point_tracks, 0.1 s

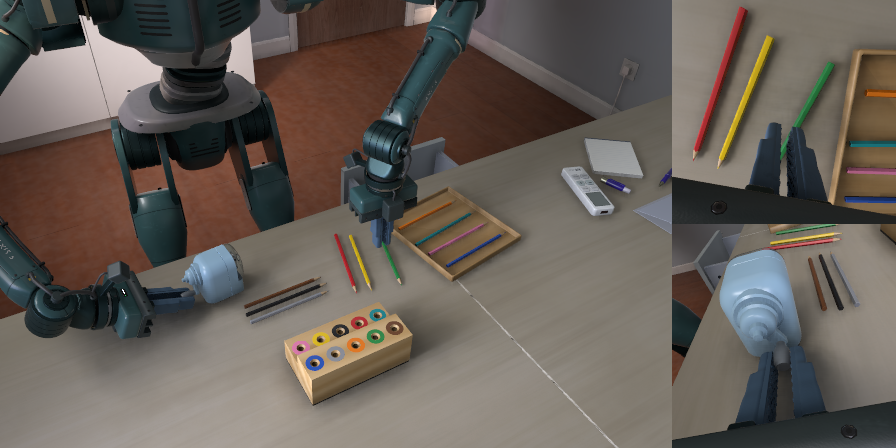R -257 126 981, 76 -1 65, 54 56 -63, 13. L 84 27 1072, 1 76 65, 91 -29 32, 7. Base. Camera 762, 0 -76 -65
0: (111.2, 304.5, 0.903)
1: (179.2, 291.4, 0.991)
2: (186.7, 303.9, 0.971)
10: (383.1, 185.4, 0.994)
11: (387.0, 235.4, 1.076)
12: (374.0, 239.7, 1.068)
base: (0.000, 0.000, 0.000)

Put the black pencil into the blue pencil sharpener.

0: (111.3, 304.7, 0.903)
1: (179.4, 291.8, 0.991)
2: (186.5, 303.9, 0.971)
10: (375.1, 180.0, 0.986)
11: (379.4, 229.9, 1.070)
12: (366.9, 235.9, 1.058)
